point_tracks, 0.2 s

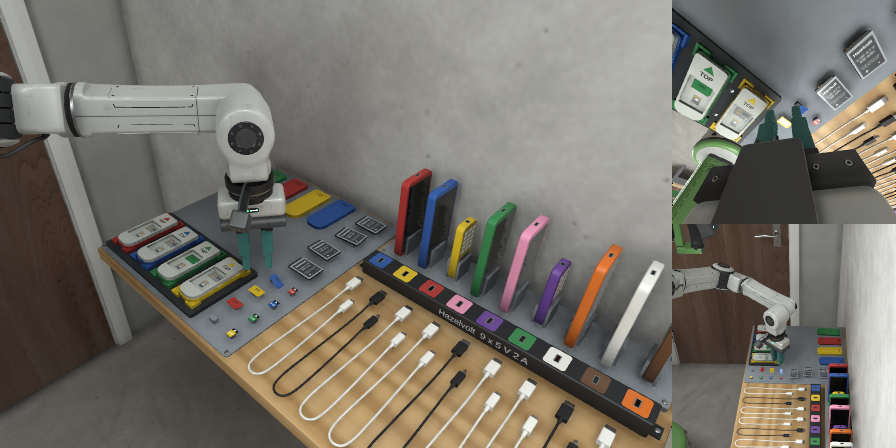R -126 54 776, -2 82 57, 98 -8 15, 23. Base. Camera 544, 2 -82 -58
0: (250.2, 192.8, 0.707)
1: (242.4, 258.4, 0.773)
2: (269.7, 255.8, 0.780)
base: (0.000, 0.000, 0.000)

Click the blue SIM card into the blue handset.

0: (261.2, 196.6, 0.706)
1: (252.8, 263.4, 0.768)
2: (279.4, 258.0, 0.781)
base: (0.000, 0.000, -0.001)
